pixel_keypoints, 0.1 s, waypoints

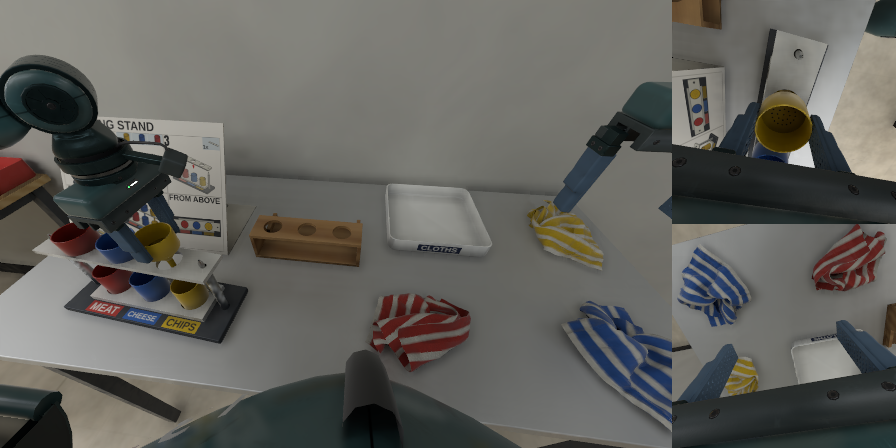R 333 -25 294, 0 73 68, -100 -7 7, 110. L -279 25 393, 0 73 69, -19 67 -72, 53. Base. Head 6 43. Camera 477, 0 -73 -68

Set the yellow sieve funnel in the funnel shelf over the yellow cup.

R876300502 L284446550312561546341515533 B500500500 E498501
